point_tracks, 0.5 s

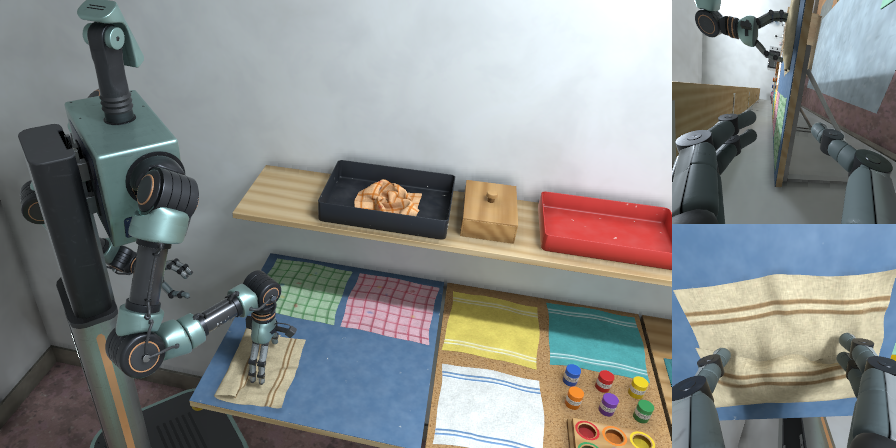R -180 347 1543, -2 82 57, -24 55 -80, 120, tips 0 -69 146, 12 68 147, -12 68 147. L -450 180 1785, 91 31 -27, -14 86 50, 61, tips 0 39 146, 12 -38 147, -12 -38 146. Base. Camera 1975, 2 -82 -56
0: (263.1, 323.3, 1.475)
1: (273.9, 338.2, 1.600)
2: (255.9, 377.6, 1.487)
3: (0.000, -0.069, 0.146)
4: (0.012, 0.068, 0.147)
5: (-0.012, 0.068, 0.147)
10: (151.0, 269.9, 1.817)
11: (184.1, 293.9, 1.805)
12: (184.6, 272.1, 1.765)
13: (0.000, 0.039, 0.146)
14: (0.012, -0.038, 0.147)
15: (-0.012, -0.038, 0.146)
base: (0.000, 0.000, 0.000)

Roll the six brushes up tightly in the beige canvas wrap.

0: (262.4, 323.8, 1.479)
1: (273.0, 338.6, 1.603)
2: (255.5, 378.0, 1.491)
10: (151.1, 269.8, 1.818)
11: (184.1, 294.0, 1.805)
12: (184.6, 272.0, 1.765)
13: (0.000, 0.040, 0.146)
15: (-0.012, -0.038, 0.147)
